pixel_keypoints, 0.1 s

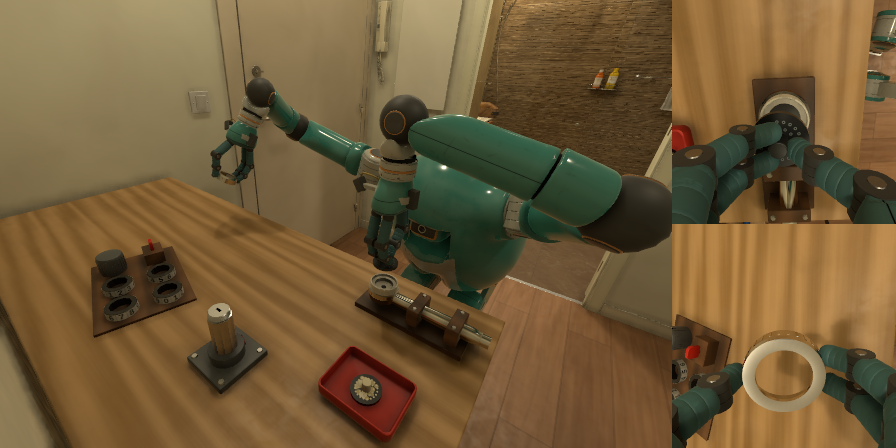R -301 -138 845, -46 86 24, 49 2 87, 52, tips 0 -36 145, 12 33 146, -12 33 146. L 95 53 565, -3 89 45, 69 -31 66, 3, tips 0 10 145, 12 -10 146, -12 -11 146. Base. Camera 430, 2 -89 -46

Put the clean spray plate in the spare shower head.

R408364500382422508399426492t500519496i500485497m500484497 L557461513553547509546553515t500495498i500504499m500503498 B500500500
